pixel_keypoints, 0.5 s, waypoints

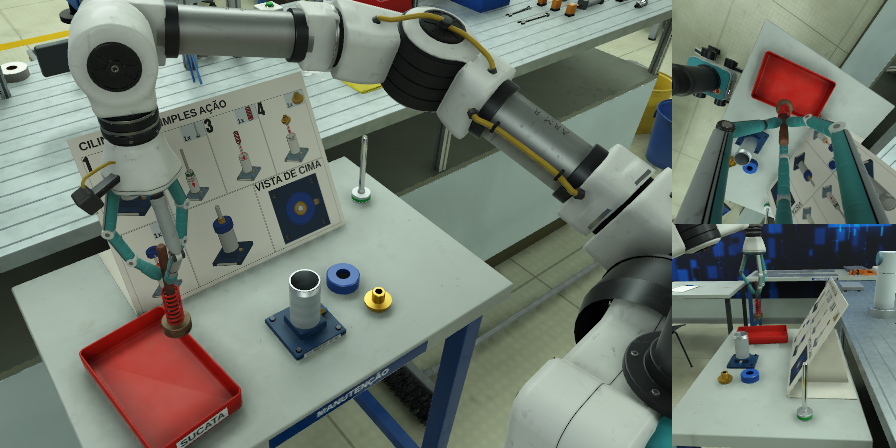R -214 60 744, -1 77 64, -60 -52 61, 7, tips 0 -10 199, 8 5 199, -8 4 199. Camera 742, 2 -77 -64

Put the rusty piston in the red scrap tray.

R310513542330623541323609534t500511496i484491494m516491493
